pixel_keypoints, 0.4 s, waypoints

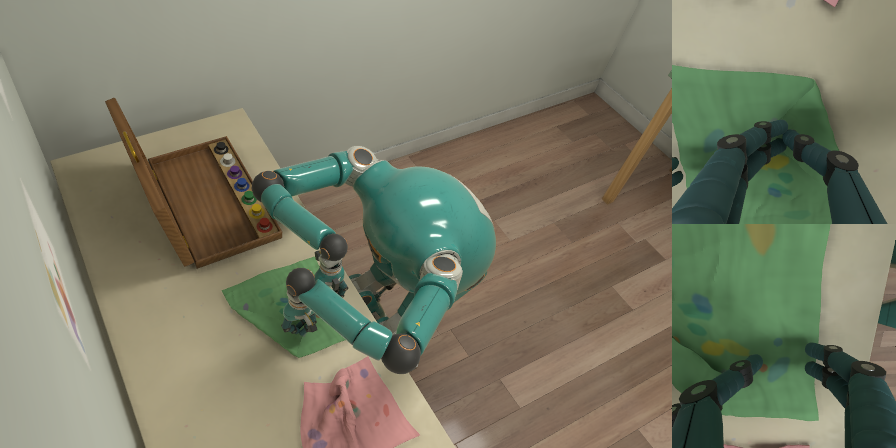R -32 216 1769, -11 66 74, 88 -29 39, 46, tips 0 -32 146, 12 31 147, -12 31 146. L -103 291 1698, -6 63 78, -89 31 -32, 0, tips 0 7 145, 12 -4 147, -12 -4 147. Base. Camera 1554, 8 -62 -78

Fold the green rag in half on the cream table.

R491580512476623511499610512t500500500i500500500m500500500 L463629513459663512466660512t500498499i500503499m500503499 B500500500
